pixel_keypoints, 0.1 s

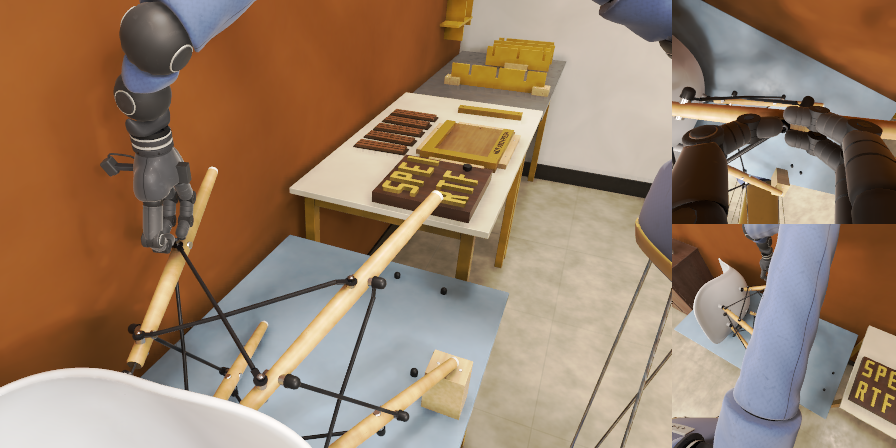R -282 26 906, -4 80 60, 10 -60 80, 1, tips 0 -13 159, 15 9 160, -15 12 161. Base. Camera 889, 0 -86 -51

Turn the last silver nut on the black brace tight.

R322433502334524506340517500t500505496i500499498m500496497 B500500500
